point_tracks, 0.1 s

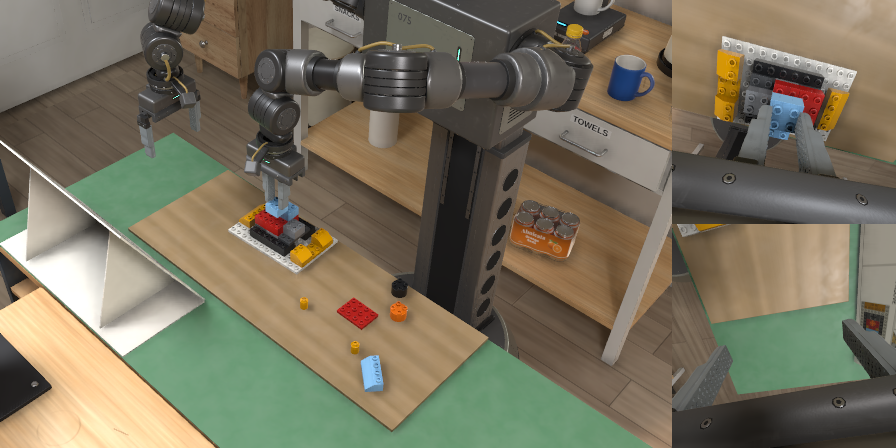R -328 -174 1665, -3 75 66, -63 50 -59, 110. L -117 -50 1636, -2 75 66, -78 -43 46, 25. Base. Camera 1172, 3 -75 -66
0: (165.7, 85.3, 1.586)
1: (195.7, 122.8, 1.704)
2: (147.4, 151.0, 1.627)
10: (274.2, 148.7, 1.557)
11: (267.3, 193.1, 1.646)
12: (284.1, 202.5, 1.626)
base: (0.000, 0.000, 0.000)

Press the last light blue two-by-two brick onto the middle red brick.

0: (165.9, 85.3, 1.586)
1: (195.9, 122.8, 1.703)
2: (147.6, 150.9, 1.626)
10: (274.6, 151.0, 1.560)
11: (271.9, 197.7, 1.644)
12: (279.4, 202.0, 1.635)
